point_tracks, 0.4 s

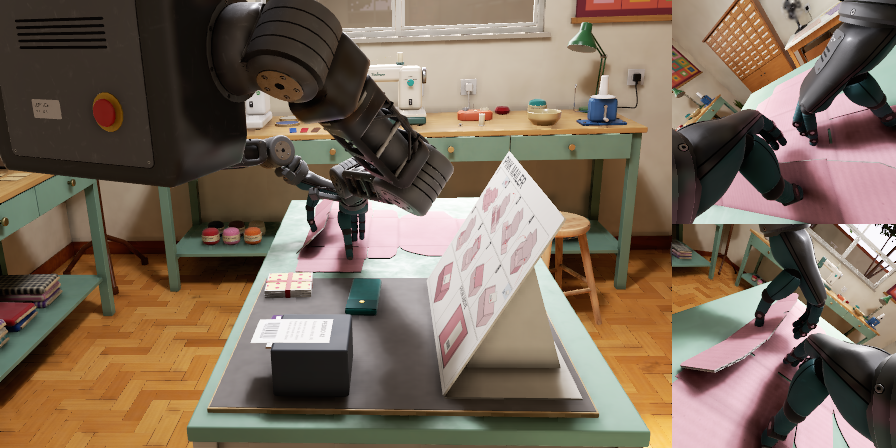R 31 49 1567, 4 94 34, 5 -34 94, 96, tips 12 -13 122, 21 99 126, 4 105 125, -13 105 122. L -16 -3 1644, 12 93 34, -92 23 -31, 64, tips 16 -6 124, 21 -86 125, 4 -86 125, -13 -87 122. Base. Camera 1362, -3 -95 -31
0: (346.7, 194.7, 1.526)
1: (347.5, 253.8, 1.513)
2: (349.3, 235.1, 1.622)
3: (0.012, -0.013, 0.122)
4: (0.021, 0.099, 0.126)
5: (0.004, 0.105, 0.125)
6: (-0.013, 0.105, 0.122)
10: (322.1, 174.3, 1.603)
11: (312.2, 225.6, 1.631)
12: (344.4, 217.6, 1.657)
13: (0.016, -0.006, 0.124)
14: (0.021, -0.086, 0.125)
15: (0.004, -0.086, 0.125)
16: (-0.013, -0.087, 0.122)
base: (0.000, 0.000, 0.000)

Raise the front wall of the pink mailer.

0: (346.0, 196.2, 1.526)
1: (346.7, 255.3, 1.513)
2: (348.6, 236.4, 1.622)
3: (0.015, -0.009, 0.124)
4: (0.021, 0.103, 0.125)
5: (0.004, 0.104, 0.125)
10: (318.7, 169.7, 1.601)
11: (308.1, 220.7, 1.630)
12: (339.8, 214.6, 1.649)
13: (0.016, -0.007, 0.124)
14: (0.021, -0.081, 0.125)
15: (0.004, -0.081, 0.125)
16: (-0.013, -0.082, 0.122)
